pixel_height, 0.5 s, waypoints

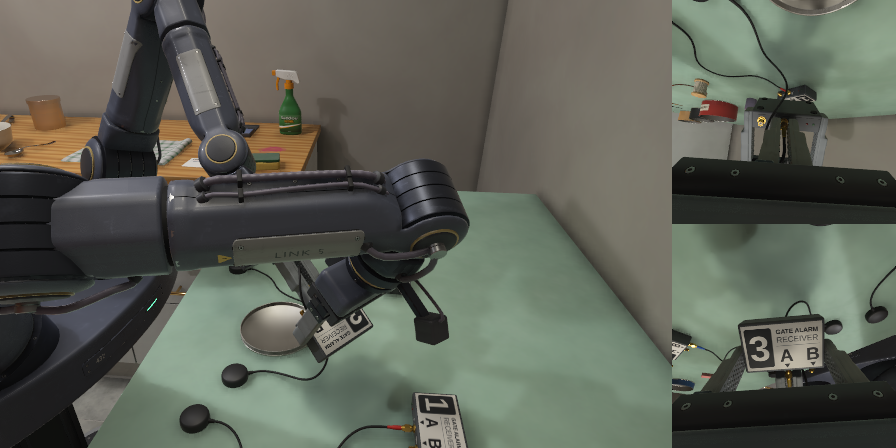R -1 361 444, -36 85 38, -73 0 -69, 84. L -25 343 465, 55 60 -58, 73 0 69, 8. Camera 467, 0 46 89, 100 -1 0

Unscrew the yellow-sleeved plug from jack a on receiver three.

R332316105499500499488 L313294124502502499515
